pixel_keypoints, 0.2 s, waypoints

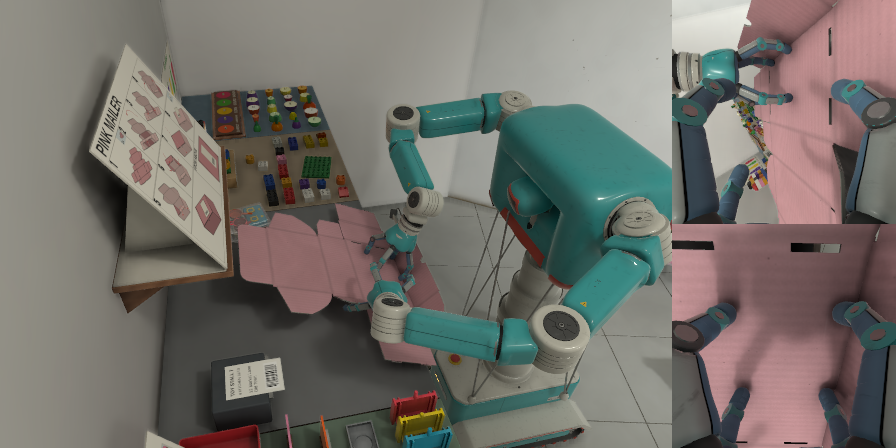R 130 107 1310, -42 75 51, 77 59 -23, 100, tips 0 -57 123, 58 0 123, 0 56 123, -56 0 124. L 114 148 1123, 6 -15 99, 45 89 11, 100, tips 0 57 123, 57 0 123, 0 -57 123, -99 0 105. Base. Camera 1721, 0 -77 -64

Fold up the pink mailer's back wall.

R567513508527542508564584506t500501501i500500500m500500500r497500500 L539606543550618539527549538t500500500i500500500m500500501r503500503 B500500500
